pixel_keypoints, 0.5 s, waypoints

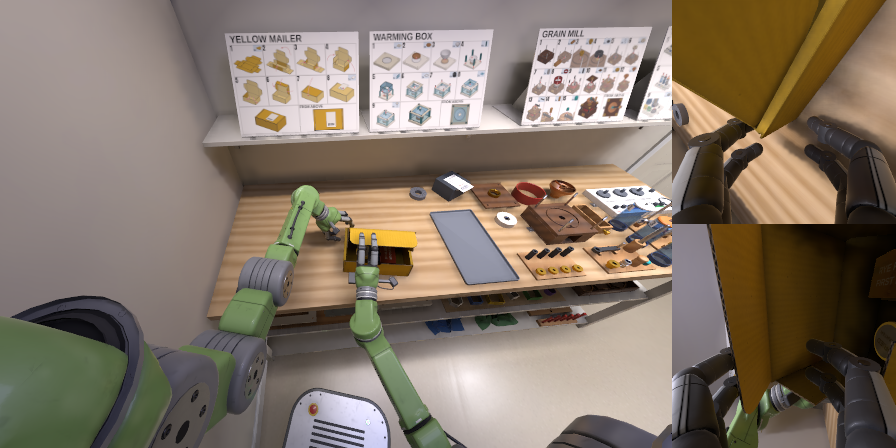R 98 62 721, 7 -84 53, 2 53 85, 60, tips 18 -43 145, 18 33 147, -18 33 147, -18 -42 145. L 26 26 904, 50 42 76, -75 65 13, 49, tips 18 33 147, 18 -32 147, -18 -33 147, -18 33 147. Base. Head 10 48. Camera 740, 0 -67 -75

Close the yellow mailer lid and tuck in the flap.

R530576449531515490529535469t500509502i500502500m500502500r500506502 L490489500500515499511502500i500502500r500500500 B500500500
